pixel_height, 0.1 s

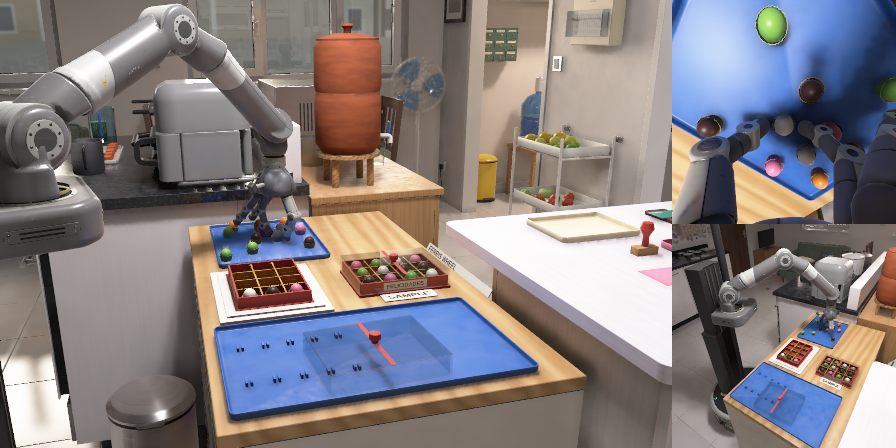R -165 502 1625, 0 100 0, -79 0 61, 38, tips 0 -32 176, 30 125 157, 0 30 178, -30 125 157. Base. Camera 535, 0 29 96, 100 1 0

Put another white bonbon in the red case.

R276231029500500500499t500500500i500500499m500500500r500500499 B500500500
